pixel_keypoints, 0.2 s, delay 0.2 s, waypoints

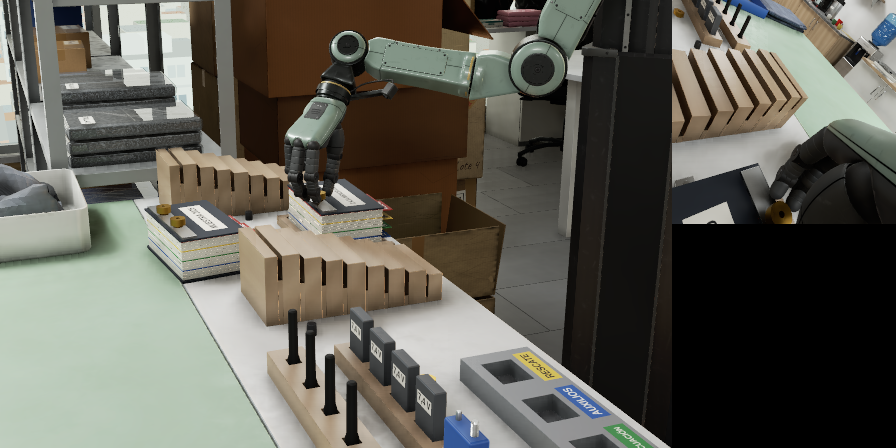R -30 -61 1725, 0 95 31, -58 25 -78, 29, tips 19 32 148, 31 81 150, 8 80 150, -13 48 80. Base. Camera 583, -1 -95 -31

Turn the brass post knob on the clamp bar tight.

R481351500481444501482453500t500500500i500500500m500500500r500500499 B501500501
